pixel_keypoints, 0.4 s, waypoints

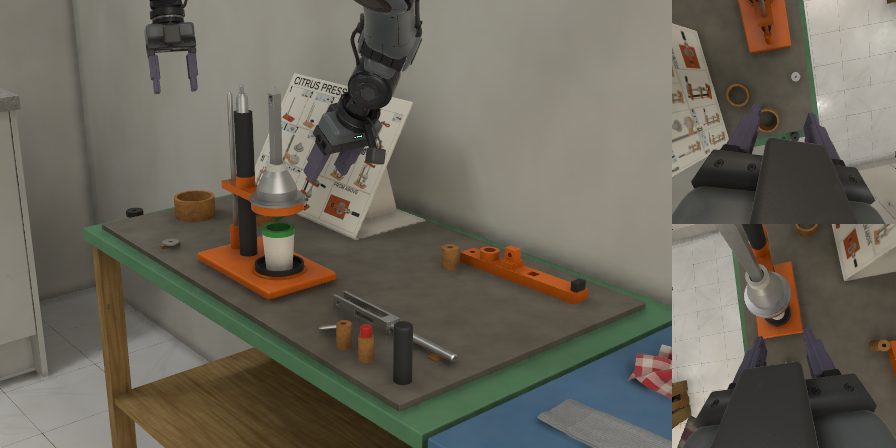R -15 -94 1637, -35 61 71, 79 -21 57, 54. L -323 -277 1951, 11 99 1, -96 11 -27, 63. Base. Camera 1467, -1 -94 -33

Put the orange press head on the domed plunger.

R579395478543493468576479470 L333205500 B500500500
